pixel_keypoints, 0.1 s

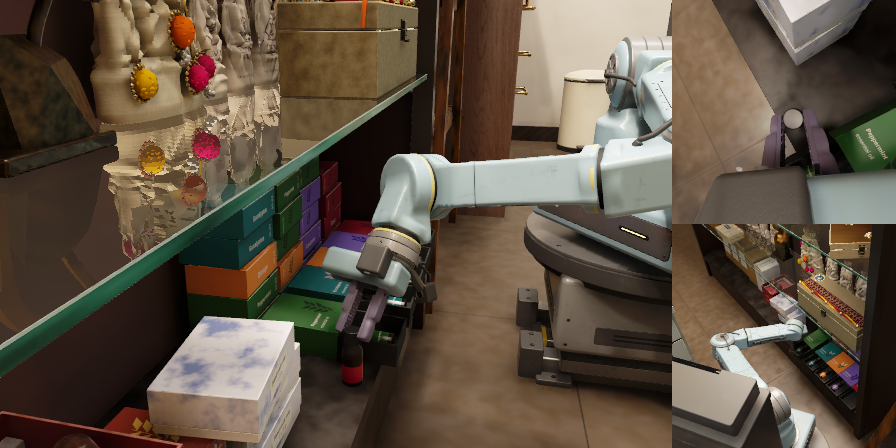R 31 125 722, -37 89 -27, -82 -18 54, 20. Base. Camera 417, 0 -95 -31

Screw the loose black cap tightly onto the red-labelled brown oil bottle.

R575540477531674504520664495 B500500500
